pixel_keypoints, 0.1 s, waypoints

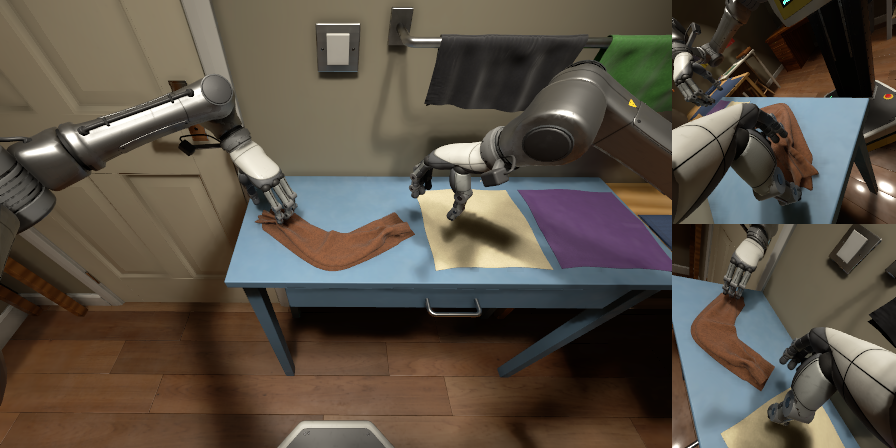R 190 -42 545, 0 66 75, -57 -62 54, 64, tips 12 11 134, 25 91 135, 6 92 136, -11 91 131. L -157 -36 653, 4 68 73, -81 -41 43, 76, tips 11 -5 134, 25 -97 135, 6 -97 136, -11 -97 132. Base. Head 0 48. Camera 1330, 0 -67 -75

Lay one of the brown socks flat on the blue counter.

R616385501615486498580446503t500500500i500501500m500500500r500500500 L419412502418465501447488502t500500500i500501500m500500500r500500500 B500501501 E499497
